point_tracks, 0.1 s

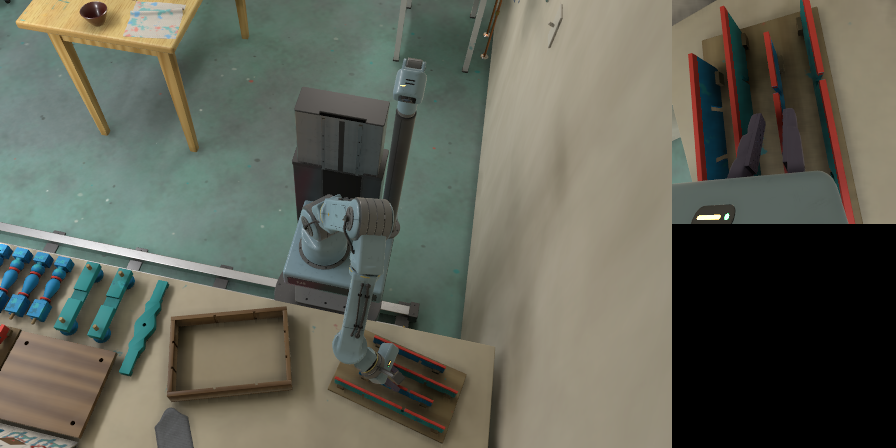R 156 424 1500, 64 64 44, -43 76 -49, 22. Base. Camera 1554, 1 -53 -85
0: (366.4, 360.3, 1.448)
1: (397.4, 377.5, 1.511)
2: (391.4, 391.9, 1.490)
base: (0.000, 0.000, 0.000)

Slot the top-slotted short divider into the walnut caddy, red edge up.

0: (366.3, 360.8, 1.457)
1: (397.1, 377.8, 1.519)
2: (391.1, 392.1, 1.499)
